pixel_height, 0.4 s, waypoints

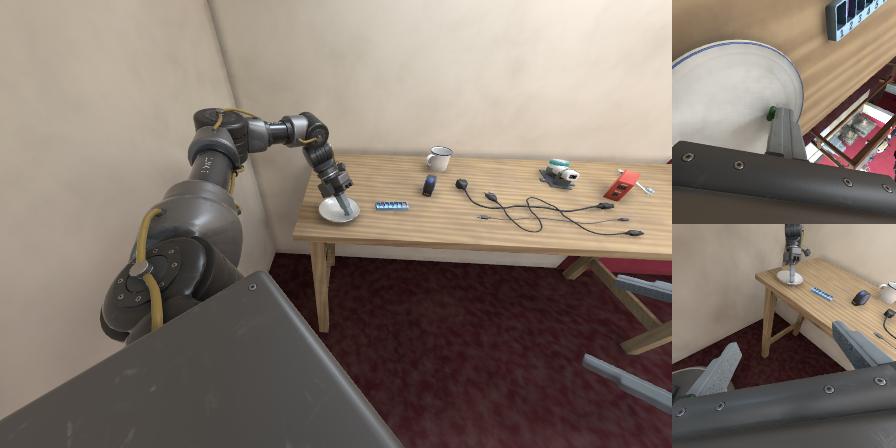R 345 278 126, -56 38 74, 64 -36 67, 110. L 41 470 584, 47 80 -37, 62 -60 -50, 0. Camera 493, 0 67 74, 100 0 0

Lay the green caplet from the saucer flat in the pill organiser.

R614322215 L344208025500500500501
